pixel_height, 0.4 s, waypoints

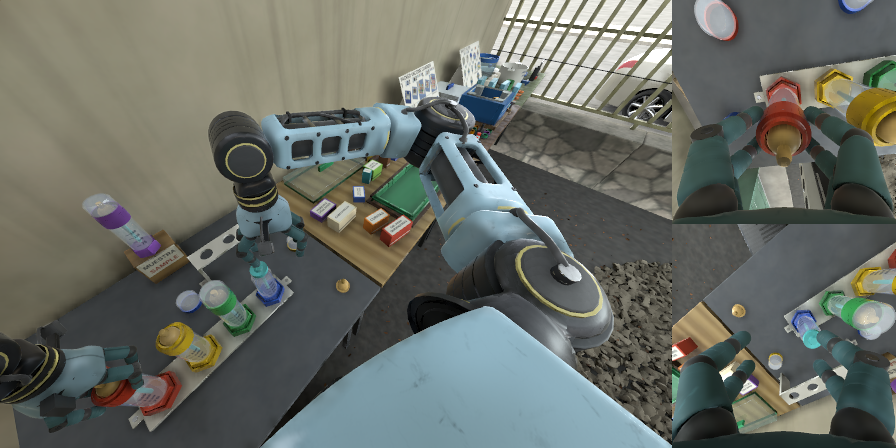R -117 367 253, 0 100 0, -96 0 -28, 68, tips 18 -42 131, 19 42 131, -19 42 131, -19 -42 131. L -385 481 42, 0 100 0, 76 0 65, 41, tips 19 28 132, 19 -29 131, -19 -28 131, -19 28 131. Base. Camera 632, 0 76 65, 100 0 0

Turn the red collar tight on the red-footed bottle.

R276248265500499500501i500500501m500500500r500500500 L115385148500615500480t500483495i500525492m500525492r500476492 B500500500
